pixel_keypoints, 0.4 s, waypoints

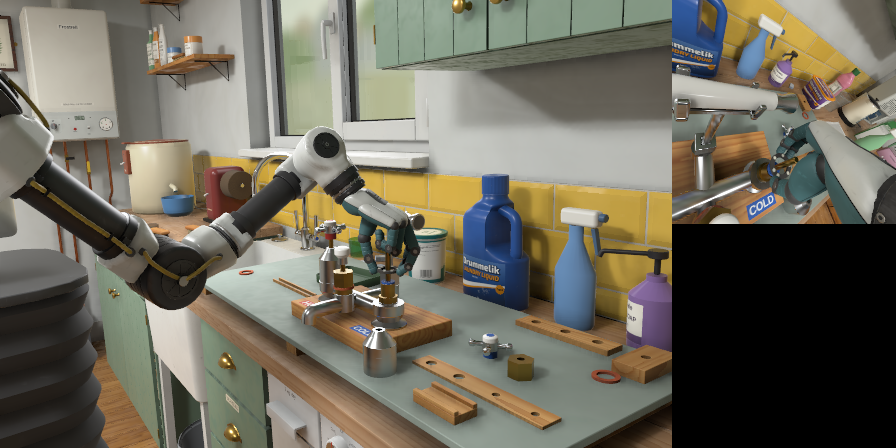R 88 72 967, 5 98 18, 97 -1 -23, 30, tips 15 23 124, 24 69 125, 6 69 125, -10 40 59, -22 40 53. Base. Camera 416, -4 -98 -18

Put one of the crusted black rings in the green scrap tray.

R547392491539500488560499494t501512497i499495499m500494498r500501497l500501497 B500500500
